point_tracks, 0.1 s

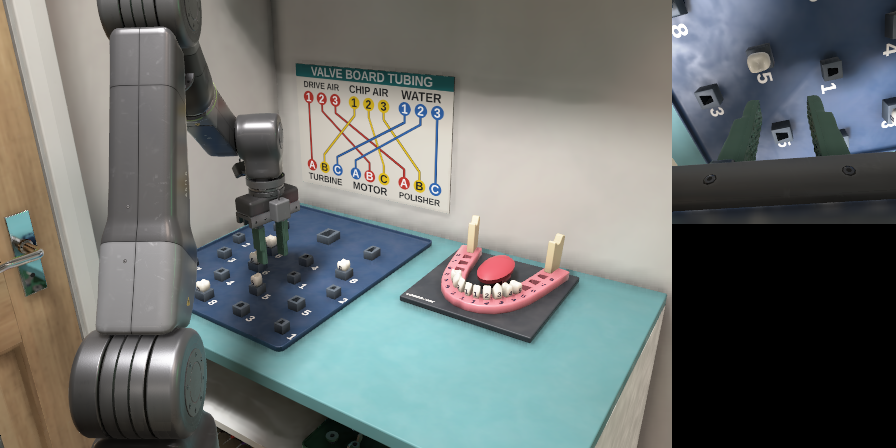R -118 53 1160, 5 92 40, 72 -30 62, 38. Base. Camera 595, -4 -92 -40
0: (265.8, 191.3, 1.112)
1: (259.2, 256.9, 1.142)
2: (283.5, 246.6, 1.178)
base: (0.000, 0.000, 0.000)

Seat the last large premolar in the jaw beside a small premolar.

0: (249.3, 198.4, 1.124)
1: (244.0, 263.9, 1.150)
2: (266.1, 252.6, 1.191)
